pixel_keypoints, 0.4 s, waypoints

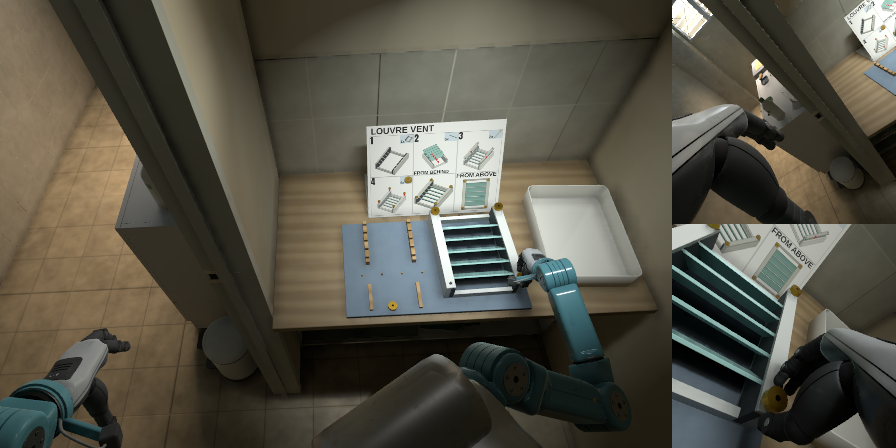R 513 144 1246, 4 58 81, 19 -80 56, 33, tips 15 23 125, 21 71 125, 4 71 125. L -308 227 634, 4 57 82, 18 80 -57, 96, tips 15 12 123, 21 -106 124, 4 -106 125. Base. Camera 1216, -4 -57 -82

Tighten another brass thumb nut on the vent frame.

R698542500687587502680566498t500500500i500500500m501500500 L237697501276805501285681500 B500500500
